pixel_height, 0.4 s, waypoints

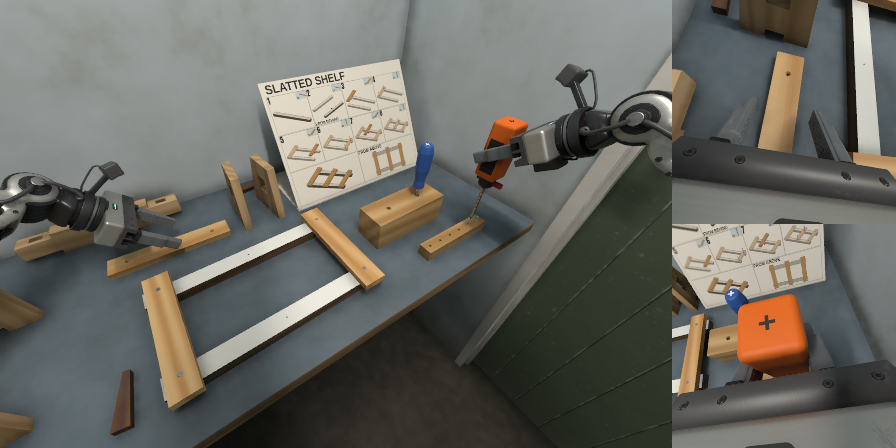R 290 259 480, -45 58 68, 84 0 55, 42. L -345 408 421, 60 71 37, 53 0 -85, 65. Base. Camera 457, 0 68 74, 100 0 0

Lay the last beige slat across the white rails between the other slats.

R489152199500500500460 L179239019500500500500 B500500500
